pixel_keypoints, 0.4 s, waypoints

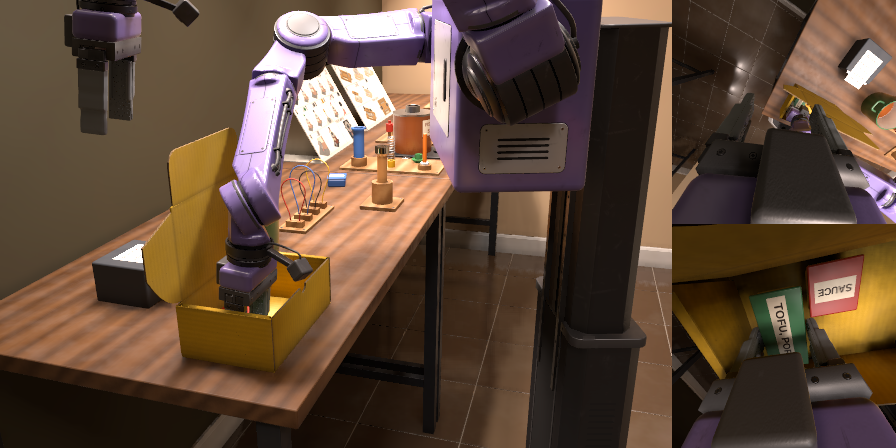R -133 164 1011, -7 93 36, 33 -32 89, 62. L -276 -130 812, -12 94 33, 4 -33 94, 80. Base. Camera 508, -3 -94 -33

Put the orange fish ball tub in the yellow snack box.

R412542496 L273185500
